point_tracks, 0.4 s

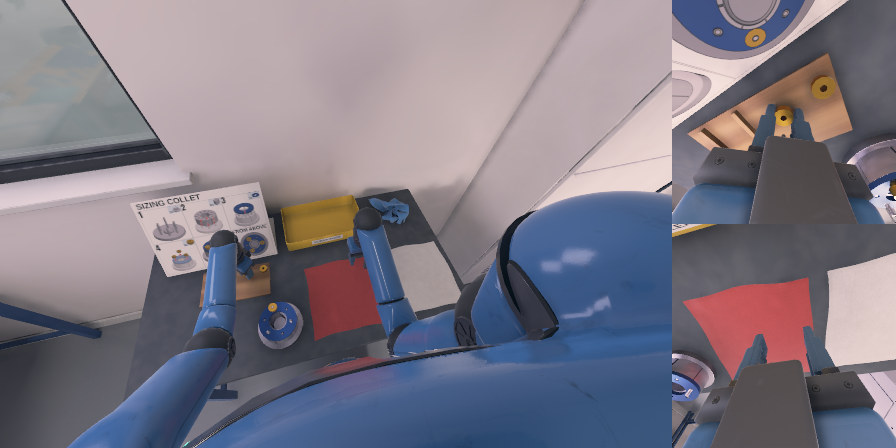R 86 121 848, -1 58 81, 97 -19 14, 54. L -336 184 909, 0 58 81, 87 39 -28, 25. Base. Camera 876, 0 -58 -81
0: (362.9, 239.6, 0.750)
1: (349.3, 259.9, 0.842)
2: (369.5, 255.4, 0.853)
10: (234.7, 257.2, 0.812)
11: (250.1, 274.9, 0.903)
12: (240.9, 269.4, 0.916)
base: (0.000, 0.000, 0.000)

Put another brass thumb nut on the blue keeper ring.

0: (363.0, 239.7, 0.750)
1: (349.4, 259.9, 0.842)
2: (369.5, 255.5, 0.853)
10: (229.6, 251.6, 0.757)
11: (243.9, 269.4, 0.852)
12: (239.4, 266.8, 0.858)
